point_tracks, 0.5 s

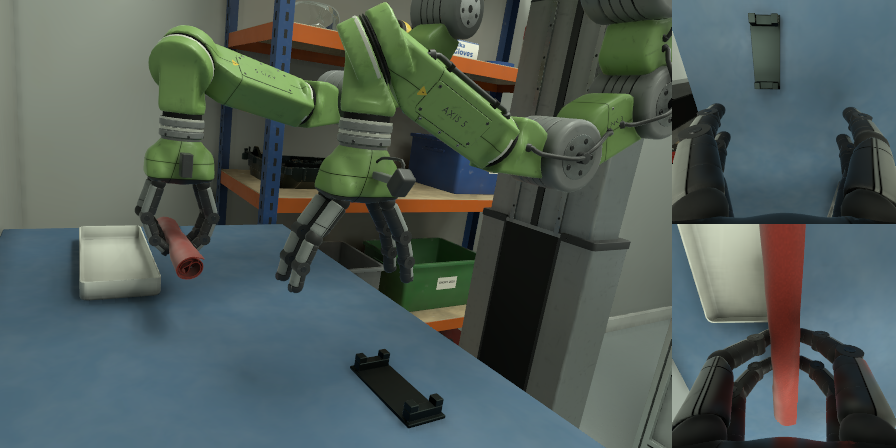R -235 25 698, -13 97 22, 88 0 48, 21, tips 19 -16 147, 18 21 147, -18 20 148, -18 -16 147. L 14 57 570, -11 97 24, -88 2 -48, 126, tips 18 74 146, 18 -74 147, -18 -74 147, -18 74 147. Base. Camera 308, 11 -97 -24
0: (179.1, 158.5, 0.671)
1: (160.1, 240.4, 0.688)
2: (188.9, 240.0, 0.708)
3: (0.019, -0.016, 0.147)
4: (0.018, 0.021, 0.147)
5: (-0.018, 0.020, 0.148)
6: (-0.018, -0.016, 0.147)
10: (358.9, 170.8, 0.542)
11: (290.2, 274.4, 0.535)
12: (396.5, 266.6, 0.605)
13: (0.018, 0.074, 0.146)
14: (0.018, -0.074, 0.147)
15: (-0.018, -0.074, 0.147)
16: (-0.018, 0.074, 0.147)
base: (0.000, 0.000, 0.000)

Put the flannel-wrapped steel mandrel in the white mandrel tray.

0: (146.9, 152.4, 0.734)
1: (130.0, 226.9, 0.751)
2: (147.3, 227.9, 0.763)
3: (0.018, 0.003, 0.139)
4: (0.018, -0.007, 0.136)
5: (-0.018, -0.008, 0.136)
6: (-0.018, 0.010, 0.135)
10: (358.7, 170.5, 0.543)
11: (290.1, 274.0, 0.536)
12: (396.3, 266.2, 0.606)
13: (0.018, 0.075, 0.147)
